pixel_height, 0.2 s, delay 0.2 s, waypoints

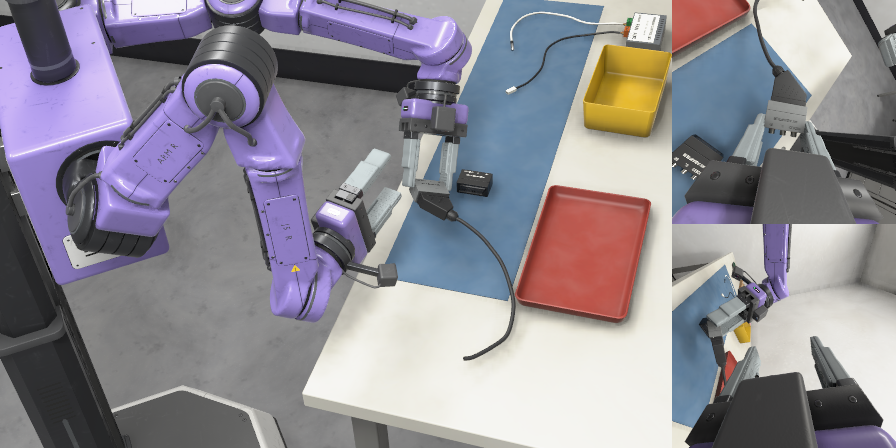R -31 967 1131, 57 -18 80, -12 -98 -13, 72. L 32 1087 1257, -18 75 -64, -91 -37 -17, 51. Camera 1168, -7 68 73, 99 10 0

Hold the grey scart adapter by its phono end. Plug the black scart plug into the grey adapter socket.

R383177202500500500500 L432190061509510479490
